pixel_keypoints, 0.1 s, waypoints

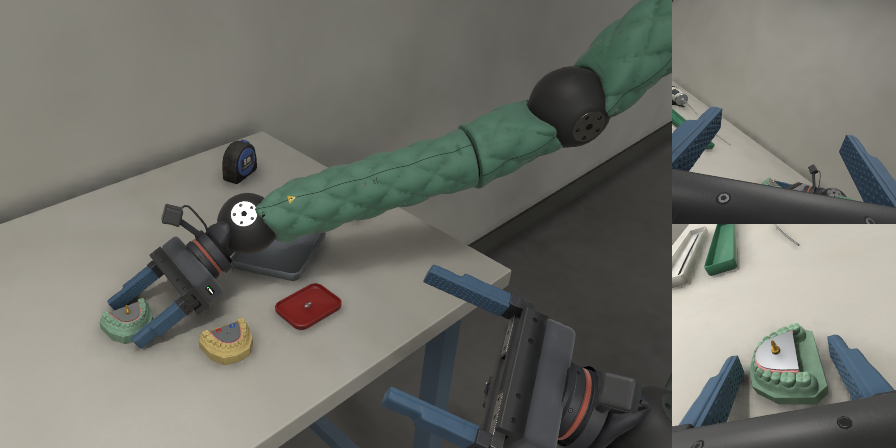R -282 130 897, -75 63 -22, -58 -46 67, 79. L 71 94 545, -91 -41 2, 35 -75 56, 110. Camera 629, 2 -83 -56

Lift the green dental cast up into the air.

R363554501309668502282612498 L714755500
